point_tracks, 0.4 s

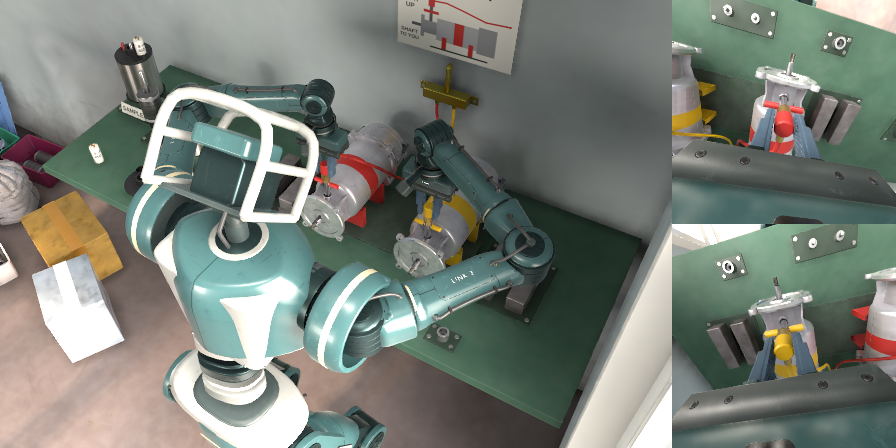R 202 -30 1470, 6 66 75, -84 -37 39, 24. L -25 -129 1577, 6 66 75, -85 -36 39, 26. Base. Camera 1328, -6 -66 -75
0: (430.4, 169.7, 1.380)
1: (437.0, 213.0, 1.462)
2: (418.8, 205.7, 1.479)
10: (320.2, 128.7, 1.487)
11: (315.9, 164.6, 1.586)
12: (332.5, 171.2, 1.568)
base: (0.000, 0.000, 0.000)

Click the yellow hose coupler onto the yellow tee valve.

0: (430.6, 168.2, 1.378)
1: (444.5, 214.8, 1.452)
2: (411.7, 201.7, 1.483)
10: (320.3, 127.2, 1.485)
11: (309.8, 161.2, 1.590)
12: (338.6, 172.5, 1.559)
